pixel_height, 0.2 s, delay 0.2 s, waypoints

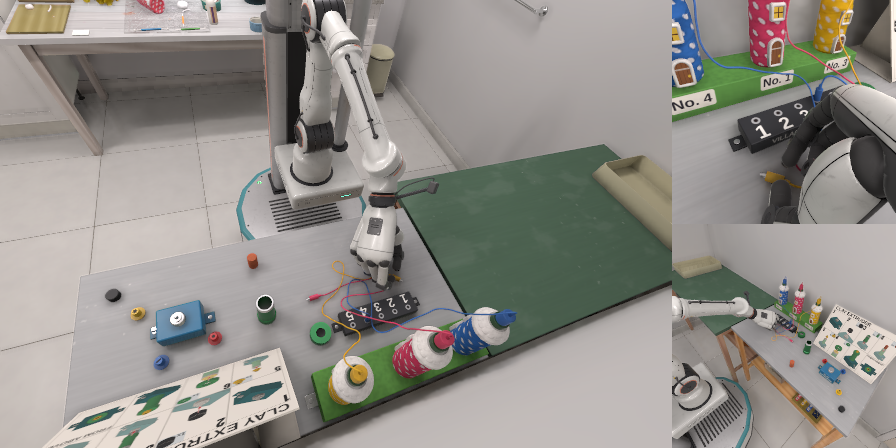R 242 688 335, 43 88 -22, -46 0 -89, 7, tips 25 46 153, 26 87 155, 9 62 103, -14 57 92, -30 55 83. Base. Camera 698, 11 81 57, 99 -13 0

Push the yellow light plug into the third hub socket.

R393279000500499500500t499498501i499502502m500500502r500501501l500500502 B500500500
